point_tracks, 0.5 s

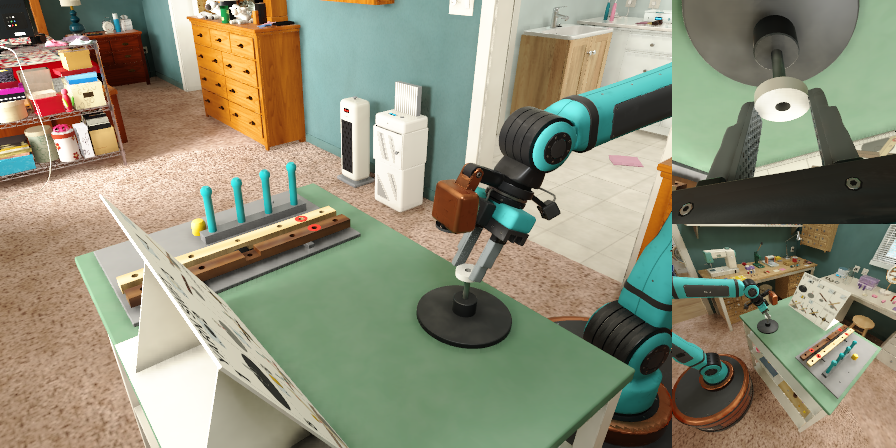R 216 70 797, -37 88 30, 38 44 -82, 37. Camera 555, -3 -88 -48
0: (502.5, 200.1, 0.761)
1: (457.4, 257.2, 0.820)
2: (478.4, 275.0, 0.774)

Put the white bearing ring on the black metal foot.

0: (501.0, 208.5, 0.769)
1: (463.0, 270.1, 0.813)
2: (470.2, 276.5, 0.796)
